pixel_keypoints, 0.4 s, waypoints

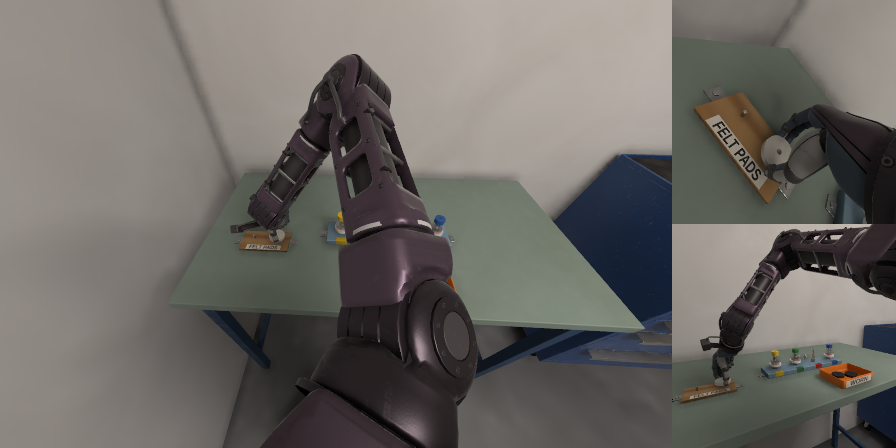R -174 29 653, 0 70 72, -22 -70 68, 38, tips 13 13 105, 20 63 105, 5 64 105, -8 33 51, -18 33 46. Base. Head -61 46. Camera 1370, 0 -69 -72

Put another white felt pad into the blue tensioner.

R434437420443499438443484425t500506499i500497500m500497499r500500500l500501499 B500500500
